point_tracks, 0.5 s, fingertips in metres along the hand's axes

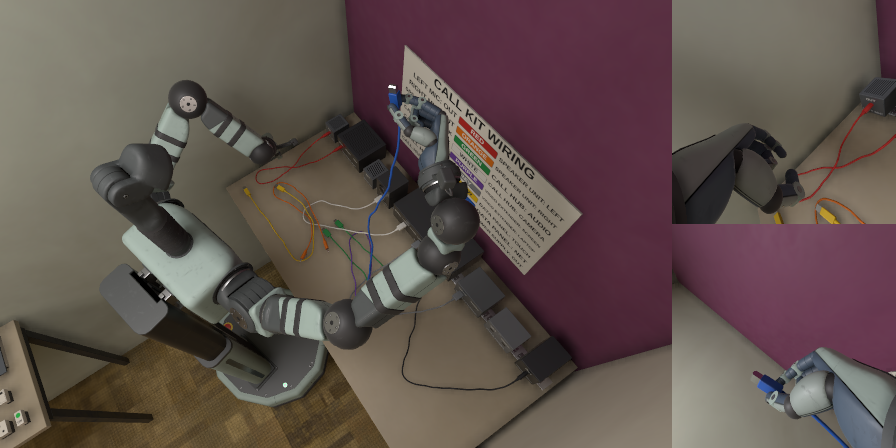R 97 -186 689, -80 -60 7, 59 -75 28, 2, tips 13 29 104, 13 50 105, 5 38 52, -9 37 46. L -195 -241 1463, 27 31 91, 47 78 -40, 10, tips 14 -23 91, 15 -55 92, 6 -37 62, -9 -34 55. Base. Camera 1411, -9 -42 -91
0: (460.2, 149.1, 0.680)
1: (393.3, 108.6, 0.686)
2: (401.2, 99.0, 0.692)
3 thumb: (0.013, 0.029, 0.104)
4 index: (0.013, 0.050, 0.105)
5 middle: (0.005, 0.038, 0.052)
6 ring: (-0.009, 0.037, 0.046)
10: (260.8, 132.2, 1.353)
11: (278.1, 153.4, 1.457)
12: (274.3, 146.9, 1.469)
13 thumb: (0.014, -0.023, 0.091)
14 index: (0.015, -0.055, 0.092)
15 middle: (0.006, -0.037, 0.062)
16 ring: (-0.009, -0.034, 0.055)
base: (0.000, 0.000, 0.000)

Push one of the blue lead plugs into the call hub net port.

0: (460.3, 149.0, 0.680)
1: (393.8, 108.1, 0.687)
2: (400.9, 99.5, 0.692)
3 thumb: (0.015, 0.042, 0.100)
4 index: (0.014, 0.039, 0.101)
10: (260.9, 132.1, 1.353)
11: (278.2, 153.4, 1.457)
12: (274.4, 146.8, 1.469)
15 middle: (0.006, -0.037, 0.061)
